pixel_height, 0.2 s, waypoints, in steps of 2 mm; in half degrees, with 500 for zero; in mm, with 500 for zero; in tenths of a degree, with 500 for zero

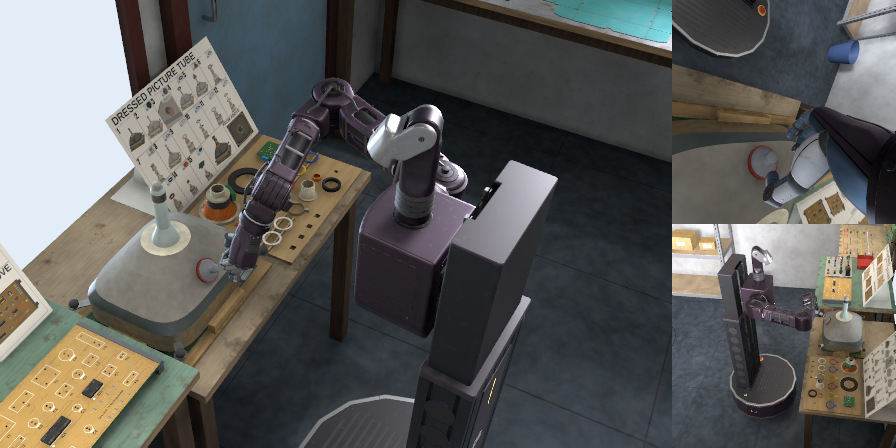R -184 1189 1105, -67 67 32, 15 54 -83, 34, tips 13 7 94, 13 71 95, 5 37 63, -8 34 56, -18 33 50. Base. Camera 2067, 2 70 72, 100 -3 0

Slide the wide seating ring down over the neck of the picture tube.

R230250441498517496488t500506497i501495497m500500500r500500500l500500500 B500500500
